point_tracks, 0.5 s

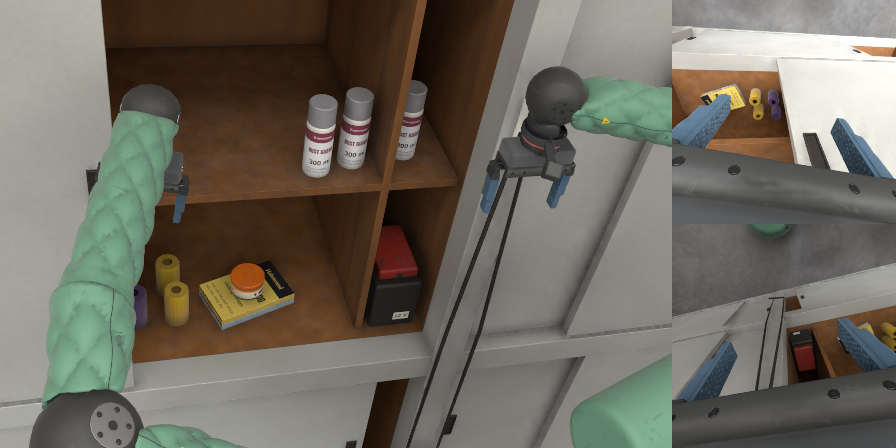R 305 -37 1369, -11 74 67, -97 7 -24, 110. L -319 -24 1341, -25 64 73, -97 -14 -21, 110. Camera 1548, 11 -74 -67
0: (538.7, 142.9, 1.289)
1: (554.4, 198.3, 1.384)
2: (482.6, 203.6, 1.353)
10: (144.6, 156.3, 1.254)
11: (97.7, 202.3, 1.327)
12: (179.1, 213.4, 1.355)

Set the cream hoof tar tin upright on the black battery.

0: (538.8, 142.7, 1.288)
1: (554.4, 198.1, 1.384)
2: (482.7, 203.4, 1.353)
10: (138.3, 217.5, 1.276)
11: (89.9, 235.0, 1.363)
12: (161.7, 269.7, 1.380)
